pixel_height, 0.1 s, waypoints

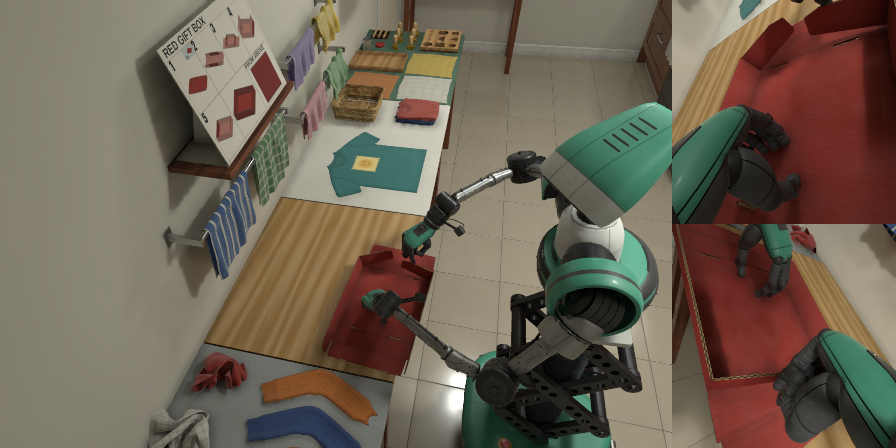R 188 1246 1143, -7 100 -3, -90 -7 -43, 0, tips 21 44 80, 17 50 125, 6 43 75, -10 40 66, -22 39 60. L 66 1287 956, -1 100 2, 23 2 -97, 38, tips 15 -26 122, 21 -78 125, 4 -81 125, -13 -83 122, -27 -85 110. Base. Camera 1303, -4 68 73, 100 6 0

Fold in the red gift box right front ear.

R409267056500500500500t500500500i501494498m500500500r500500500l500500500 L380319000498499499518t500514502i500496501m500498501 B500500500
